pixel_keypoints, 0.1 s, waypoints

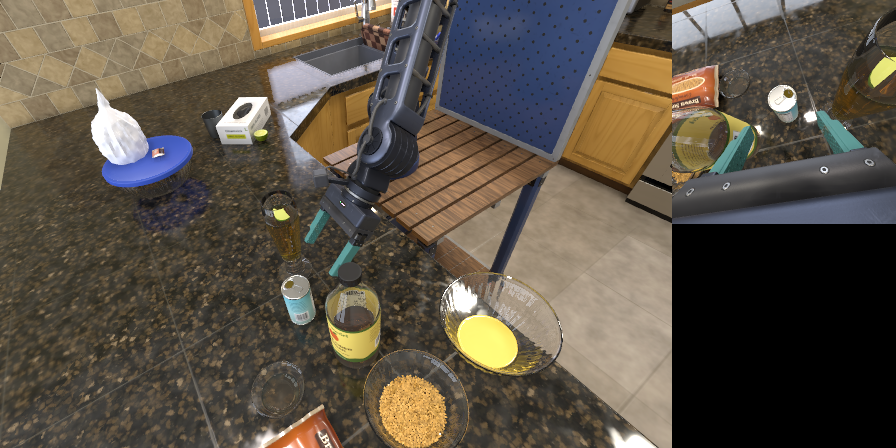R -24 55 631, -49 81 32, -51 -57 65, 88. Camera 1543, -8 -71 -70

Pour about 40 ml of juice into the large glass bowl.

R531429468516544456481482483
